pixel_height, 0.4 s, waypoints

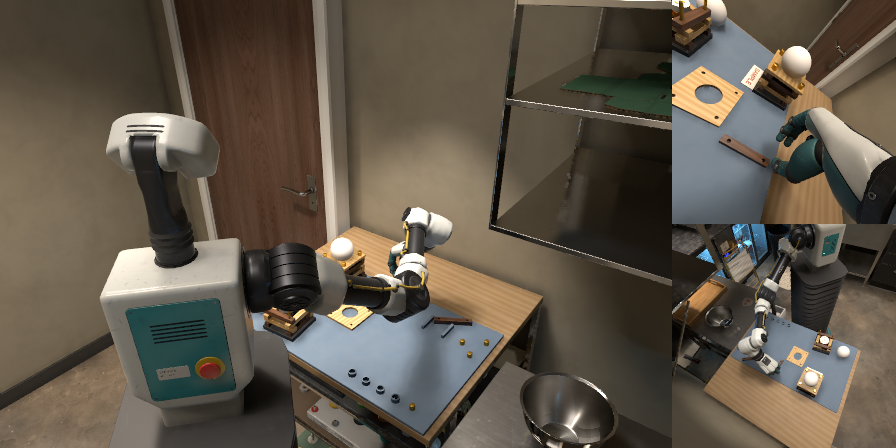R 161 884 1260, -1 100 0, -68 0 73, 26, tips 15 26 124, 24 67 125, 6 67 125, -10 40 67, -22 39 59. Base. Camera 983, -2 48 87, 100 5 0

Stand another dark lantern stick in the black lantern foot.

R402290037499500500499t500500500i500499500m500500500r500500500l500500500 B500500500
